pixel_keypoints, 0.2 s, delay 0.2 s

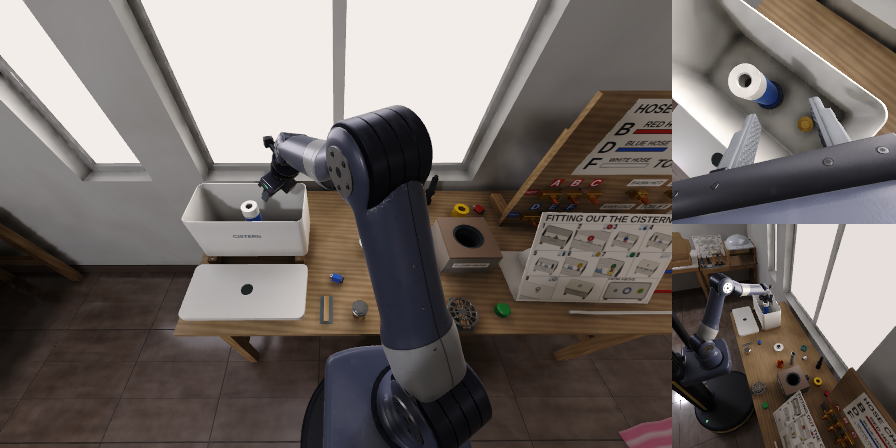R -189 -98 770, -41 31 85, 59 -63 51, 55. Base. Camera 802, 0 -63 -78

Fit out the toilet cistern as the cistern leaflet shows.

R484426499462462507480443501 B500500500
